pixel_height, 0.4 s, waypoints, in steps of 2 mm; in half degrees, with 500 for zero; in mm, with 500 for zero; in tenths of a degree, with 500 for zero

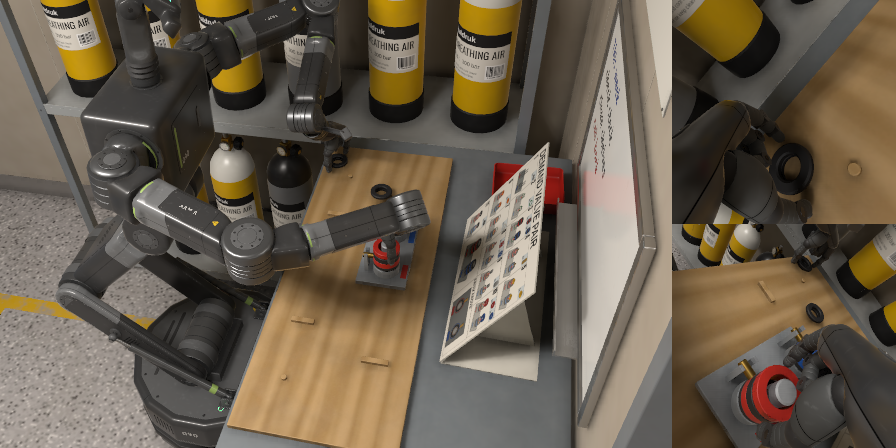R 51 1127 1062, 0 100 0, -22 0 98, 43, tips 15 7 124, 15 87 125, 6 43 74, -10 40 66, -21 39 59. L -57 1199 1450, 0 100 0, -52 0 -86, 46, tips 15 -5 124, 15 -88 125, 7 -44 74, -10 -40 66, -21 -39 60. Base. Camera 2049, -4 70 71, 100 5 0

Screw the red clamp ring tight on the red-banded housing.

R385245460500500500489t500509500i500491500m500500499r500500500l500500500 L337158425500499500499t500500500i499500500m500500500r500500499l500500500 B500500500
